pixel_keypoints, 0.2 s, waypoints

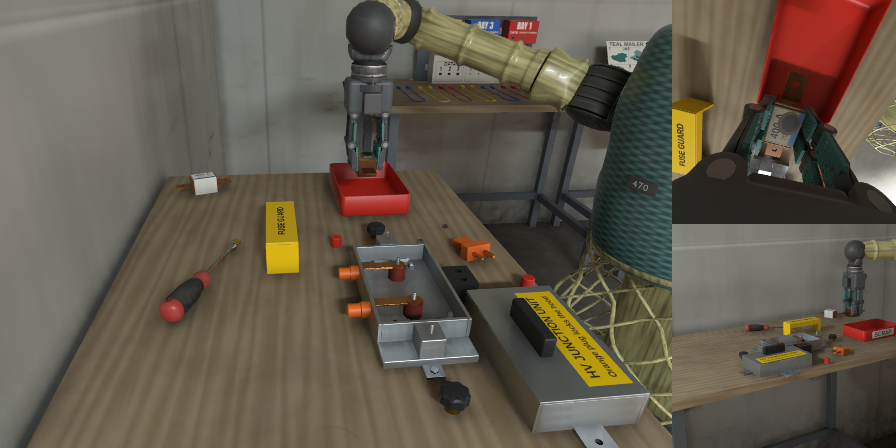R 56 -127 922, -1 90 43, 99 -4 12, 35. Base. Camera 409, 2 -90 -44

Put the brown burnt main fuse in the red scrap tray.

R525298554512388553533387551 B500500500
